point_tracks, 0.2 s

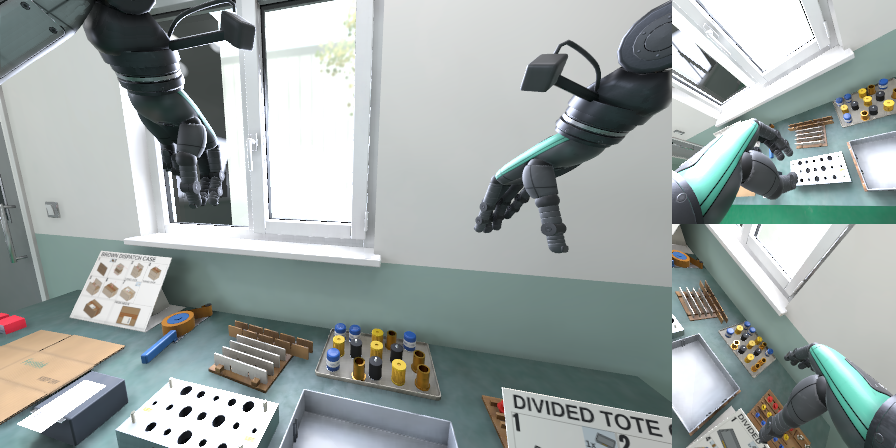R 259 13 327, -1 98 18, -13 -18 98, 96, tips 15 -12 123, 21 106 124, 4 106 125, -13 107 122, -28 104 102. L -194 -40 325, -1 99 17, 13 17 -98, 24, tips 15 -25 125, 24 -62 126, 6 -65 126, -10 -40 66, -21 -39 60. Base. Head -7 5. Camera 593, 1 -98 -17
0: (525.6, 145.8, 0.306)
1: (555.9, 242.1, 0.270)
2: (482.0, 224.5, 0.383)
3: (0.015, -0.012, 0.123)
4: (0.021, 0.106, 0.124)
5: (0.004, 0.106, 0.125)
6: (-0.013, 0.107, 0.122)
7: (-0.028, 0.104, 0.102)
10: (193.1, 107.0, 0.305)
11: (193.8, 196.5, 0.304)
12: (207.6, 195.0, 0.347)
13: (0.015, -0.025, 0.125)
14: (0.024, -0.062, 0.126)
15: (0.006, -0.065, 0.126)
16: (-0.010, -0.040, 0.066)
17: (-0.021, -0.039, 0.060)
base: (0.000, 0.000, 0.000)
head: (-0.128, 0.087)

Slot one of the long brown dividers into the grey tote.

0: (525.7, 145.6, 0.305)
1: (556.0, 242.0, 0.270)
2: (482.0, 224.4, 0.383)
10: (193.0, 106.8, 0.305)
11: (195.1, 196.2, 0.308)
12: (206.5, 194.9, 0.343)
13: (0.015, -0.029, 0.125)
14: (0.024, -0.061, 0.126)
15: (0.006, -0.061, 0.126)
